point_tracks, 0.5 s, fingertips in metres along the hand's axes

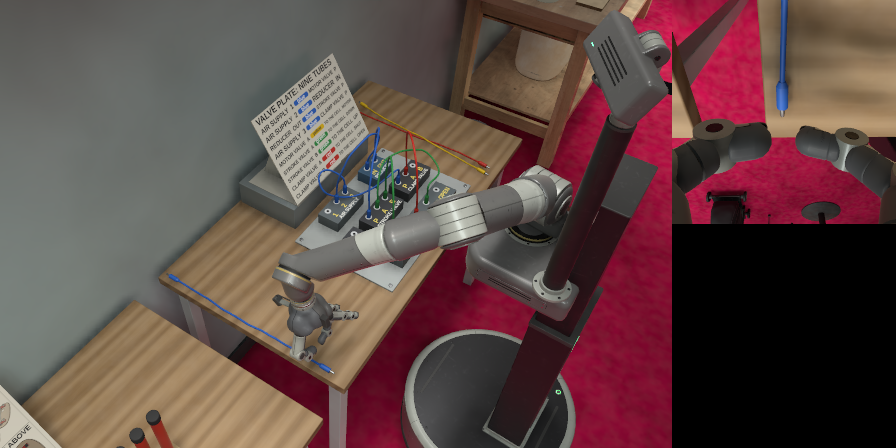R -47 314 1624, 17 73 66, 59 -61 53, 16, tips 0 -21 158, 30 122 159, 0 18 160, -30 125 157. Base. Camera 2344, 0 -67 -74
0: (307.5, 315.8, 1.546)
1: (312.5, 350.8, 1.615)
2: (321.0, 340.8, 1.634)
3 thumb: (0.000, -0.021, 0.158)
4 index: (0.030, 0.122, 0.159)
5 middle: (0.000, 0.018, 0.160)
6 ring: (-0.030, 0.125, 0.157)
base: (0.000, 0.000, 0.000)

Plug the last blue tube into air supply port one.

0: (302.2, 330.3, 1.618)
1: (312.5, 366.3, 1.674)
2: (322.2, 357.6, 1.689)
4 index: (0.030, 0.125, 0.156)
5 middle: (0.000, 0.018, 0.161)
